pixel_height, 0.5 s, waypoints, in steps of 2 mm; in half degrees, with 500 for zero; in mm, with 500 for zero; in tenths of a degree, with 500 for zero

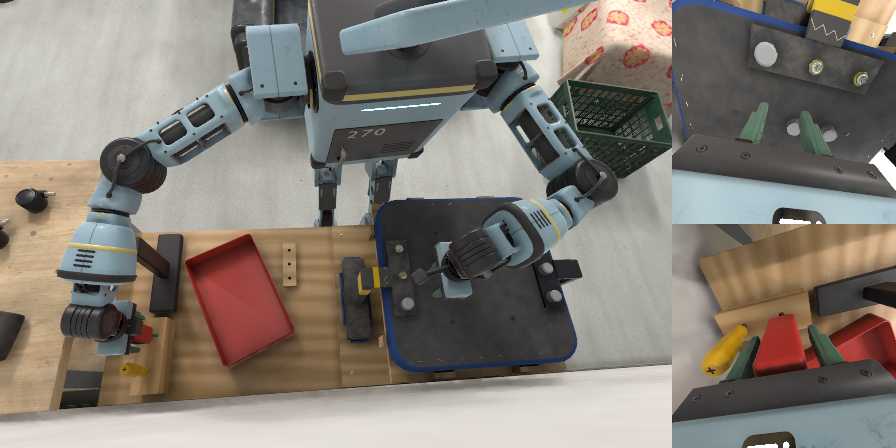R -415 952 109, 0 100 0, -6 0 100, 65. L 294 807 213, 0 100 0, -7 0 100, 44. Base. Camera 1836, 7 91 40, 100 -7 0

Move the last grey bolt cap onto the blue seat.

R136333439500499500467 L411300507499500500500 B500500500
